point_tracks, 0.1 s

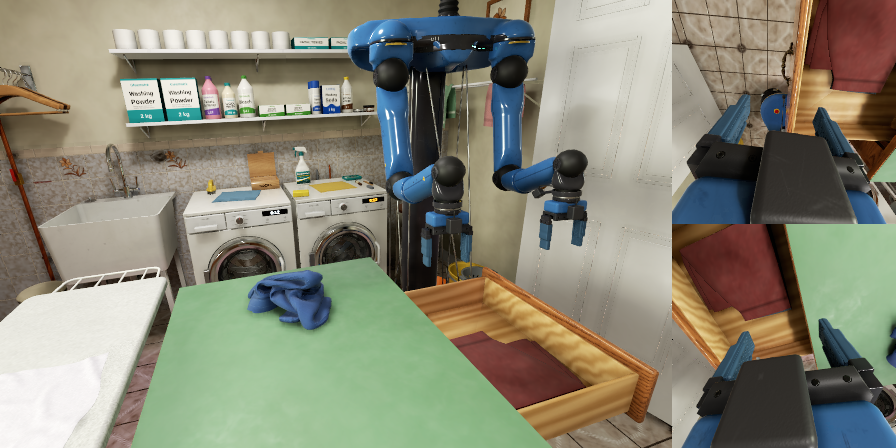R 284 89 874, 5 97 24, -99 9 -14, 94. L 641 54 967, 5 97 24, -99 9 -14, 92. Base. Camera 697, -4 -95 -32
0: (446.3, 212.2, 0.846)
1: (465.8, 255.4, 0.883)
2: (424.3, 260.0, 0.866)
10: (564.7, 200.4, 0.938)
11: (542.4, 243.8, 0.959)
12: (577.3, 240.0, 0.975)
base: (0.000, 0.000, 0.000)

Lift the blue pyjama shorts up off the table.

0: (446.1, 212.0, 0.846)
1: (465.7, 255.2, 0.883)
2: (424.1, 259.9, 0.866)
10: (564.5, 200.2, 0.938)
11: (542.2, 243.6, 0.959)
12: (577.1, 239.9, 0.975)
base: (-0.014, -0.005, 0.007)
